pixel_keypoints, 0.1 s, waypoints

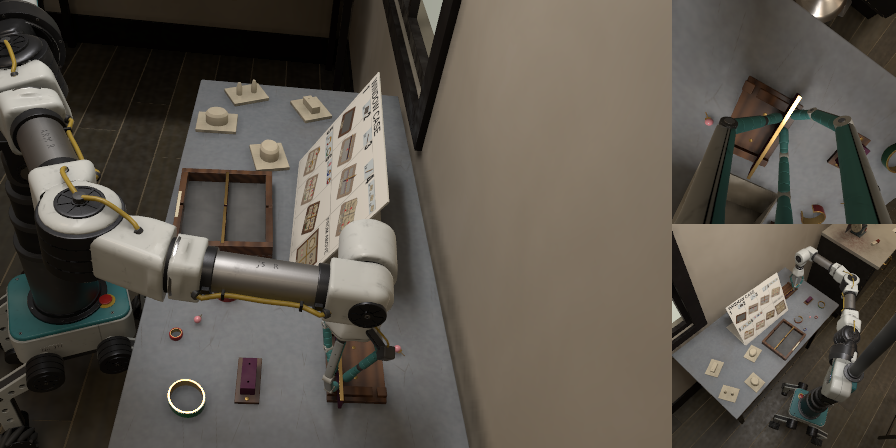R 7 251 989, -12 72 68, -99 -6 -10, 17, tips 0 -9 200, 15 9 200, -15 9 200. Base. Camera 1707, 12 -72 -68

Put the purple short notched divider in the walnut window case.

R515642475514710477495709478t500508498i500500500m500500500 B500500500
